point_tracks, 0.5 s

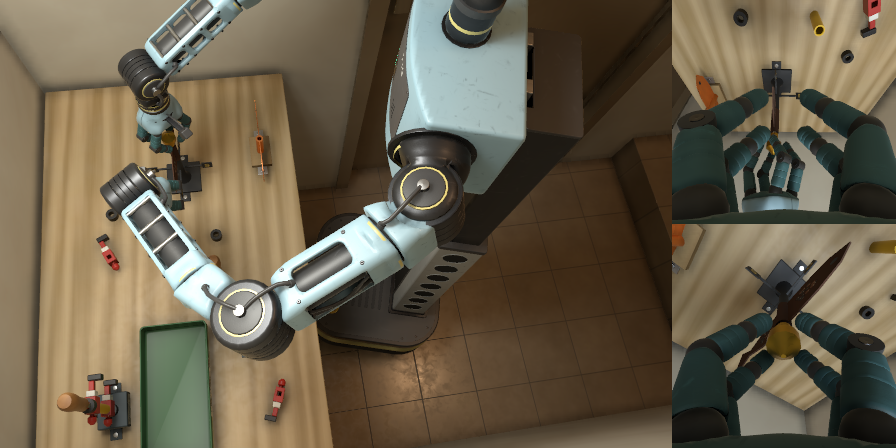R -352 -182 1216, -8 35 93, -65 69 -31, 18, tips 19 -17 131, 19 17 131, -19 17 131, -19 -17 131. L -343 -48 1111, -12 1 99, -99 11 -12, 24, tips 19 20 131, 19 -20 131, -19 -20 131, -19 20 131. Base. Camera 1300, 8 -35 -93
0: (155.1, 105.3, 1.104)
1: (174.0, 130.6, 1.222)
2: (160.7, 142.1, 1.210)
3: (0.019, -0.017, 0.131)
4: (0.019, 0.017, 0.131)
5: (-0.019, 0.017, 0.131)
6: (-0.019, -0.017, 0.131)
10: (143.2, 194.3, 0.992)
11: (144.3, 199.4, 1.108)
12: (168.0, 196.9, 1.114)
13: (0.019, 0.020, 0.131)
14: (0.019, -0.020, 0.131)
15: (-0.019, -0.020, 0.131)
16: (-0.019, 0.020, 0.131)
base: (0.000, 0.000, 0.000)

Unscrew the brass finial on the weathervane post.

0: (154.7, 104.9, 1.104)
1: (169.4, 130.7, 1.221)
2: (164.6, 141.1, 1.211)
3: (0.019, -0.011, 0.131)
4: (0.019, 0.011, 0.131)
5: (-0.019, 0.012, 0.131)
6: (-0.019, -0.012, 0.131)
10: (143.3, 194.3, 0.992)
11: (144.4, 199.4, 1.108)
12: (167.9, 196.9, 1.114)
13: (0.019, 0.020, 0.132)
14: (0.019, -0.021, 0.131)
15: (-0.019, -0.021, 0.131)
16: (-0.019, 0.021, 0.131)
